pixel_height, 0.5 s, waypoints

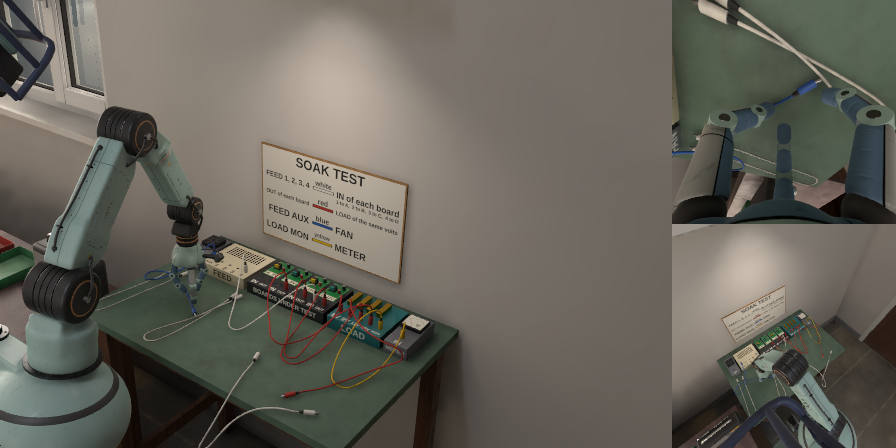R -376 1074 1706, 0 100 0, -67 0 -74, 47, tips 0 -21 147, 47 27 147, -16 9 146. Base. Camera 1131, 1 45 89, 100 -3 0

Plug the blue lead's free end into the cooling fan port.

R191298028502494500499i500500500m500500500 B500500500
